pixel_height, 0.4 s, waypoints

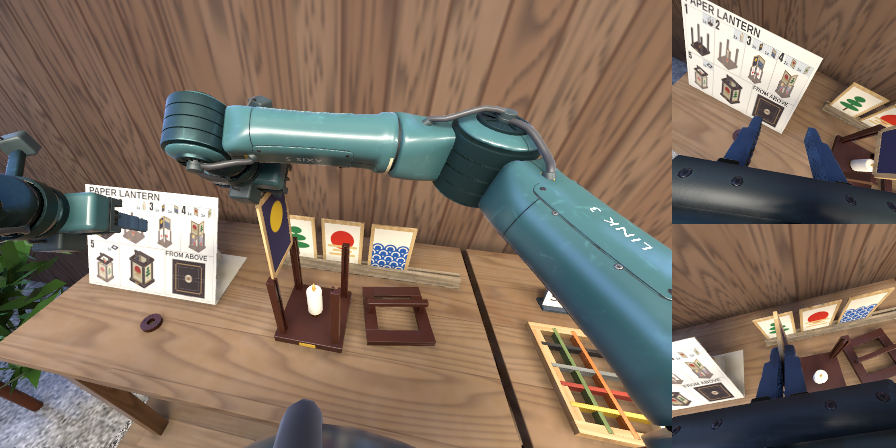R -117 230 406, 12 72 68, 98 0 -18, 4. L -361 254 327, -9 71 70, 99 0 12, 52. Base. Camera 607, 0 61 80, 100 0 0

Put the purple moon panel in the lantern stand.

R281239258500500500496 L119225354
